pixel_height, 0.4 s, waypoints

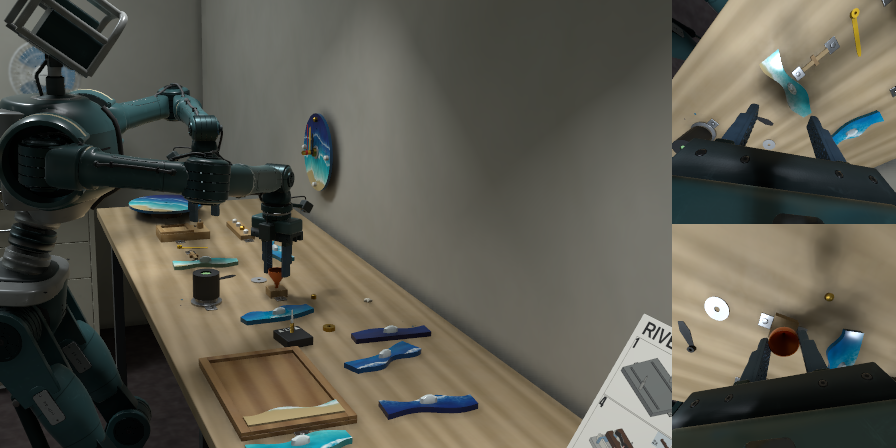R -119 606 1909, 1 100 0, 82 0 -57, 39. L -307 531 2107, -1 100 -1, 54 1 84, 68. Base. Camera 667, 1 25 97, 100 -2 0

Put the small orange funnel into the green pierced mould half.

R262244121500500500497 L204213136500500500501 B500500500
